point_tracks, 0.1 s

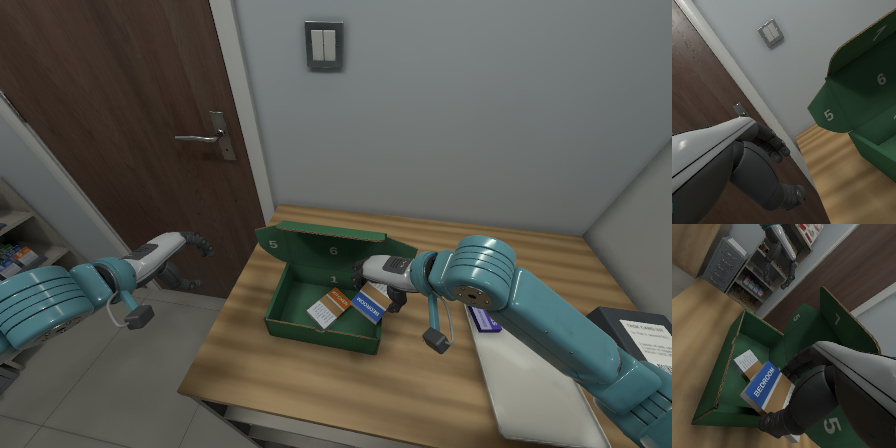R 77 137 491, -3 63 77, -78 -50 38, 56, tips 15 11 125, 21 81 125, 4 81 125. L -264 85 498, 22 45 87, -9 90 -44, 46, tips 15 -17 124, 21 -77 126, 4 -78 125. Base. Head -2 42. Camera 550, 0 -74 -67
0: (386.6, 262.4, 0.398)
1: (391.7, 306.5, 0.476)
2: (358.9, 282.6, 0.505)
3: (0.015, 0.011, 0.125)
4: (0.021, 0.081, 0.125)
5: (0.004, 0.081, 0.125)
10: (147.3, 243.3, 0.394)
11: (194.6, 283.3, 0.483)
12: (205.6, 250.5, 0.512)
13: (0.015, -0.017, 0.124)
14: (0.021, -0.077, 0.126)
15: (0.004, -0.078, 0.125)
base: (0.000, 0.000, 0.000)
head: (-0.039, 0.737)

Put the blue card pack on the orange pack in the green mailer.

0: (356.9, 262.3, 0.401)
1: (362.4, 302.7, 0.484)
2: (338.6, 282.3, 0.508)
3: (0.015, 0.021, 0.124)
4: (0.021, 0.075, 0.125)
5: (0.004, 0.077, 0.124)
10: (147.2, 243.4, 0.393)
11: (194.6, 283.3, 0.483)
12: (205.5, 250.5, 0.512)
14: (0.021, -0.078, 0.125)
15: (0.005, -0.078, 0.125)
